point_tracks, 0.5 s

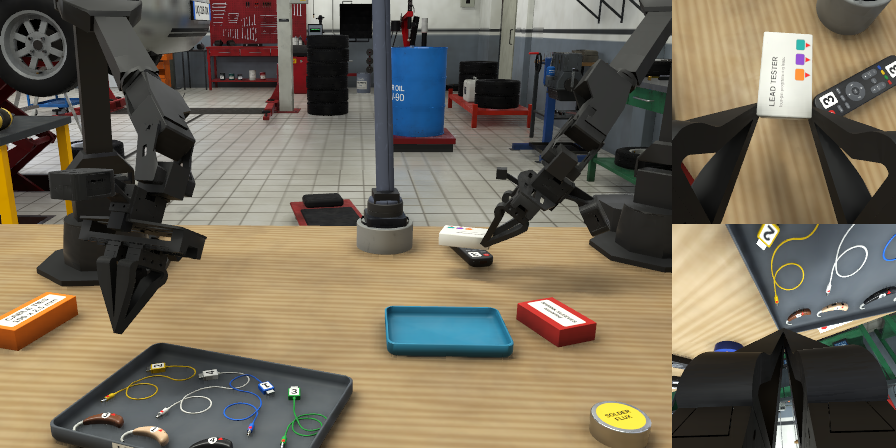R -224 101 662, -20 96 -20, 86 8 -50, 0. L 237 20 979, -53 72 44, 37 -27 89, 43. Camera 374, 0 -96 -29
0: (147.3, 209.3, 0.686)
1: (110.6, 319.1, 0.667)
2: (124.0, 322.1, 0.657)
10: (544.1, 176.5, 0.926)
11: (493.9, 230.2, 1.007)
12: (487.7, 242.3, 0.951)

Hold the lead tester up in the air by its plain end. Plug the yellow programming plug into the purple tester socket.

0: (147.3, 209.3, 0.686)
1: (107.3, 318.4, 0.670)
2: (127.3, 322.9, 0.655)
10: (544.4, 176.7, 0.926)
11: (494.0, 231.4, 1.003)
12: (488.8, 241.6, 0.956)
